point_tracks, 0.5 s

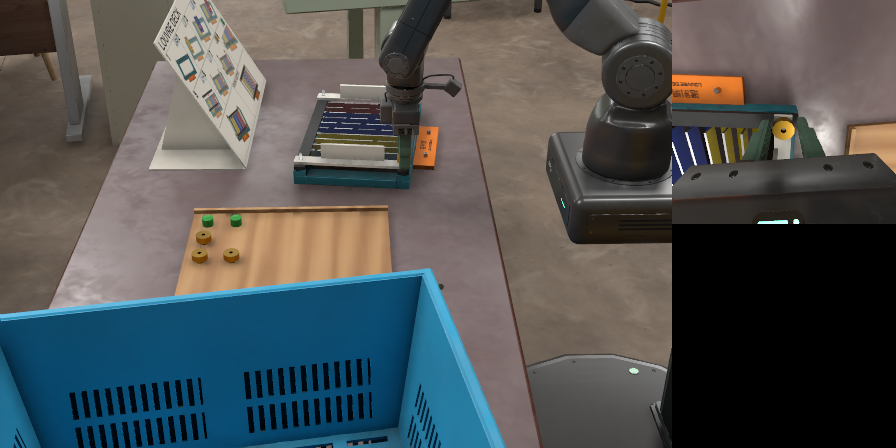R 127 -125 1894, 2 85 53, -1 53 -85, 34. Base. Camera 951, -2 -85 -53
0: (404.1, 97.1, 1.831)
1: (402.7, 149.3, 1.917)
2: (403.9, 162.9, 1.871)
base: (0.000, 0.000, 0.000)

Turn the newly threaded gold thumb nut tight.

0: (403.9, 97.2, 1.831)
1: (398.7, 149.8, 1.916)
2: (408.0, 162.6, 1.872)
